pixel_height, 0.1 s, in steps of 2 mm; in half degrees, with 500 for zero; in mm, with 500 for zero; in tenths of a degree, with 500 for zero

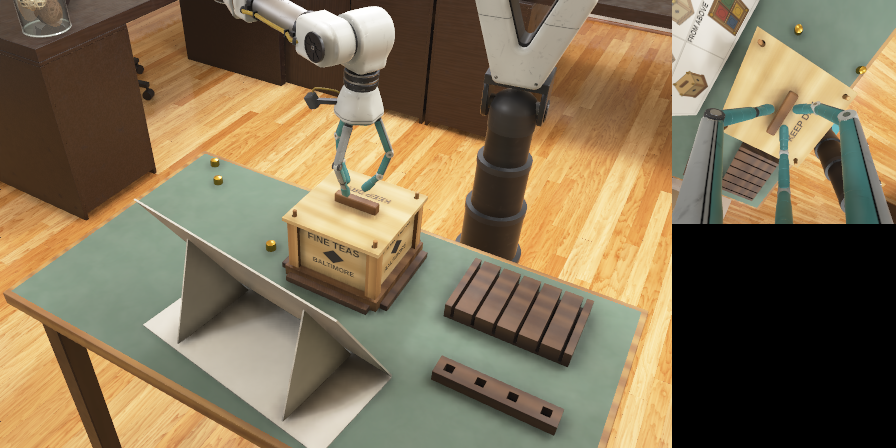R 34 703 995, -4 100 -2, 52 4 86, 32, tips 0 -24 199, 19 11 199, -19 11 199. Base. Camera 1691, 0 62 78, 100 0 0

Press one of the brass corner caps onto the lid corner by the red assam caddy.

R319174501502500498499t500499501i502501501m498501501 B500500500
